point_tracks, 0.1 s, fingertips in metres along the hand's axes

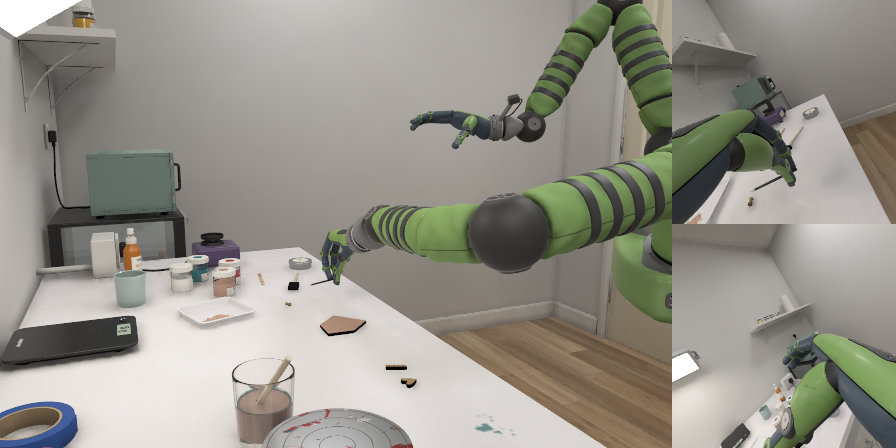R 241 -218 1352, -80 39 -46, -60 -47 64, 118, tips 15 -28 141, 23 110 144, 6 110 144. L 0 122 1282, -21 81 54, 57 55 -61, 0, tips 15 -35 146, 23 -50 144, 7 -51 144. Camera 400, -1 -98 -17
0: (467.9, 118.1, 1.407)
1: (455.1, 144.0, 1.308)
2: (414.3, 123.1, 1.397)
3 thumb: (0.015, -0.028, 0.141)
4 index: (0.023, 0.110, 0.144)
5 middle: (0.006, 0.110, 0.144)
10: (346.1, 234.2, 1.217)
11: (337.3, 278.7, 1.276)
12: (332.4, 273.4, 1.288)
13 thumb: (0.015, -0.035, 0.146)
14 index: (0.023, -0.050, 0.144)
15 middle: (0.007, -0.051, 0.144)

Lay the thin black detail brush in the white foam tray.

0: (468.0, 118.1, 1.407)
1: (455.2, 144.0, 1.308)
2: (414.4, 123.0, 1.396)
10: (312.9, 229.9, 1.204)
11: (305.8, 277.4, 1.255)
12: (299.6, 273.0, 1.265)
13 thumb: (0.016, -0.044, 0.145)
14 index: (0.021, -0.044, 0.141)
15 middle: (0.006, -0.047, 0.142)
